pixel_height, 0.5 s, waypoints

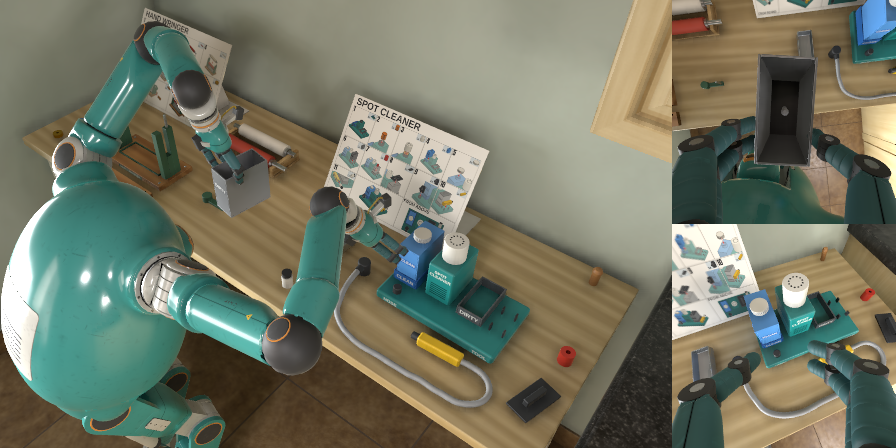R 116 968 959, 54 77 34, 53 0 -85, 51, tips 0 -35 145, 12 34 146, -12 34 146. L -231 866 1079, 17 97 17, 66 1 -75, 52, tips 0 34 145, 12 -35 146, -12 -35 146. Base. Camera 1219, 0 69 72, 100 0 0

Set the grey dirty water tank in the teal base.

R388242251500500500501t500500500i500500500m500500500 L284172347500502499485t500472490i500524494m500524494 B500500500
